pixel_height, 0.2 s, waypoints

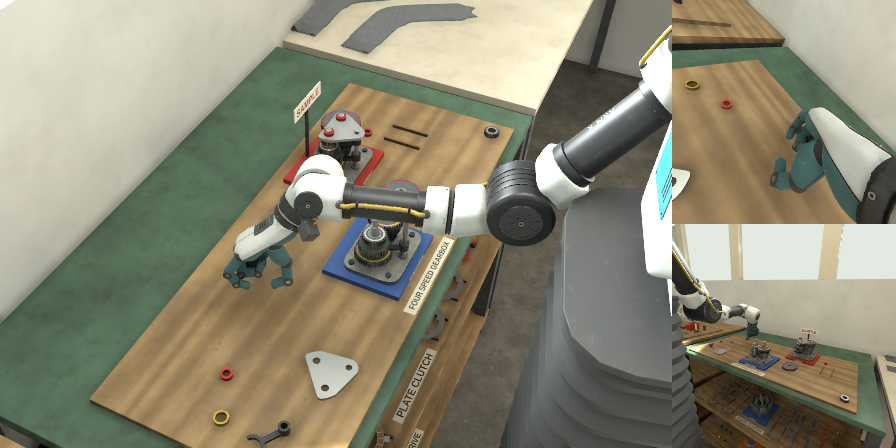R -120 1011 864, 3 98 -21, -100 2 -5, 19, tips 17 23 107, 17 71 108, 6 43 74, -10 40 66, -21 39 60. Camera 1074, 0 70 71, 100 -1 0

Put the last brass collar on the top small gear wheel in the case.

R254294054500500501501t501500500i500501499m500500500r500500499l501500499
